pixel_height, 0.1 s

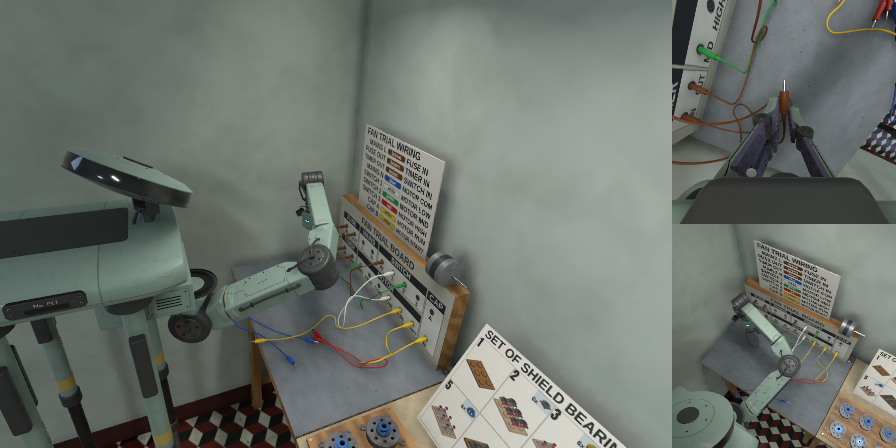R -17 708 1164, 12 99 -10, -63 0 -77, 11. Base. Camera 867, 3 46 89, 100 -7 0

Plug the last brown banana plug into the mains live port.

R325243176500459499490 B500500500
